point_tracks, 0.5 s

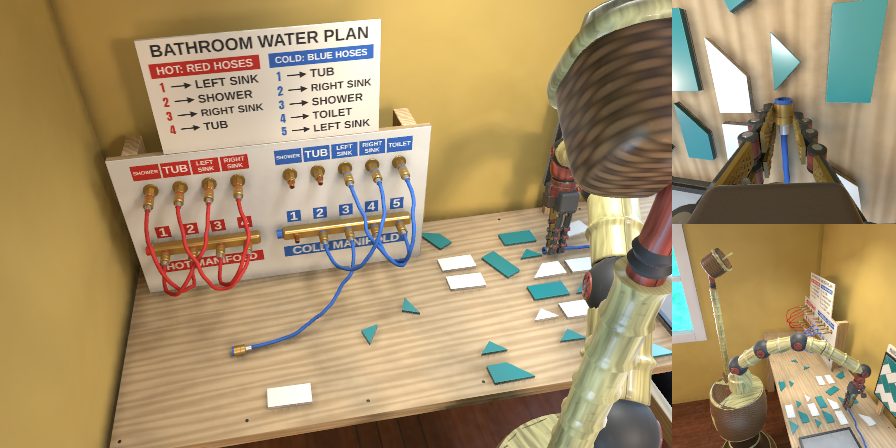R 619 58 1546, 5 89 46, -17 -45 88, 22. Base. Camera 1057, -3 -78 -62
0: (558.7, 205.5, 1.491)
1: (556.5, 247.1, 1.528)
2: (548.8, 240.0, 1.565)
base: (0.000, 0.000, 0.000)

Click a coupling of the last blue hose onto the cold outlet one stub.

0: (560.6, 205.8, 1.491)
1: (557.7, 248.7, 1.522)
2: (547.6, 239.1, 1.571)
